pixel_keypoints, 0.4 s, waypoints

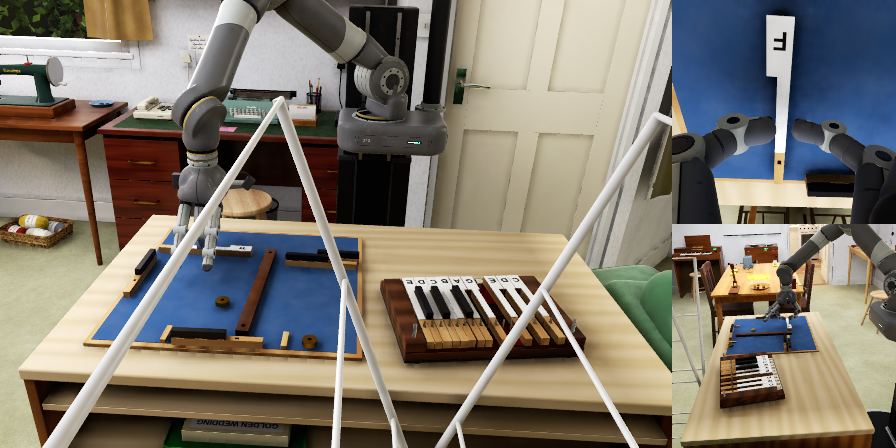R -273 38 1164, -3 91 42, -5 42 -91, 14, tips 0 -20 158, 30 125 157, 0 17 160, -30 124 157. Base. Camera 570, 3 -91 -42

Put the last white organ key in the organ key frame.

R370456505375528503372537508t500500500i500500500m500500500r500501500
